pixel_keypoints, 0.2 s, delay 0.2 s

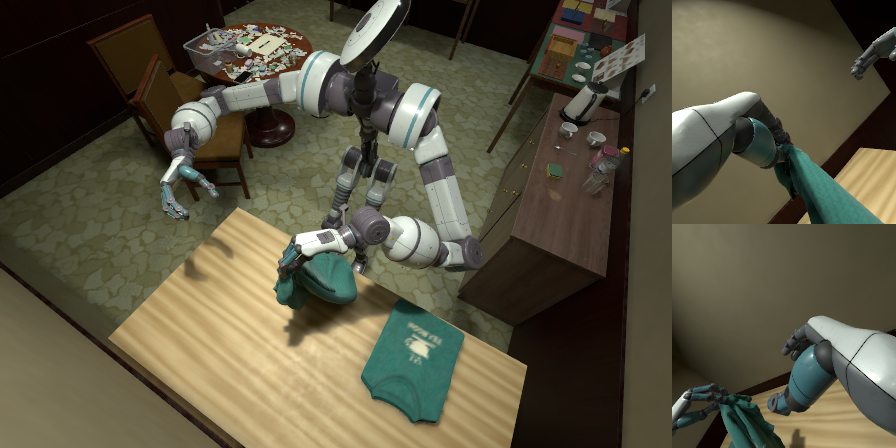R -402 -62 905, 73 68 -10, -62 58 -53, 80, tips 21 8 153, 30 108 155, 6 108 154. L -132 118 832, -64 66 40, 62 13 77, 0, tips 12 -51 152, 31 -59 153, 8 -69 157. Base. Camera 2012, 5 -56 -83

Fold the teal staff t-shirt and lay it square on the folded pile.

R329415469370441454342469463t500500500i500500500m500500500 L468493393444541412438541412t515461481i498519489m500517491 B500500500
